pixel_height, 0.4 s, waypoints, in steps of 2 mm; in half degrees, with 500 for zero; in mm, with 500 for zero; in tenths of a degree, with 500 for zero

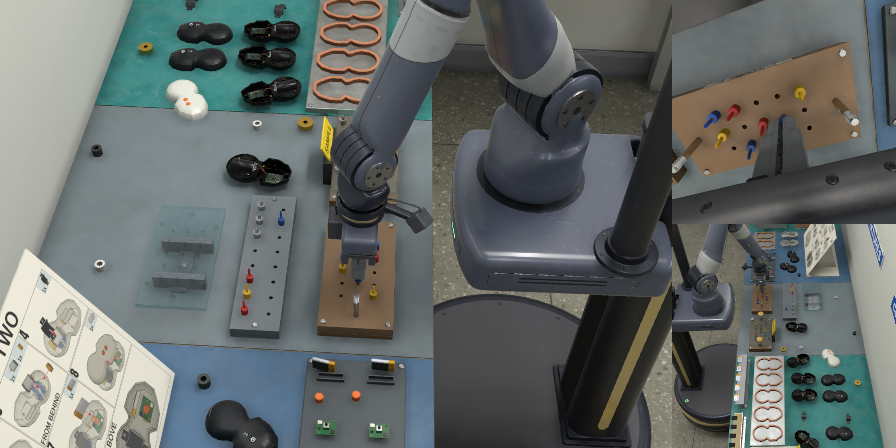R 37 1040 859, -1 100 -1, -7 -1 -100, 3. Base. Camera 1902, 0 74 67, 100 0 0

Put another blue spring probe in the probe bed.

R358273424500500500498 B500500500
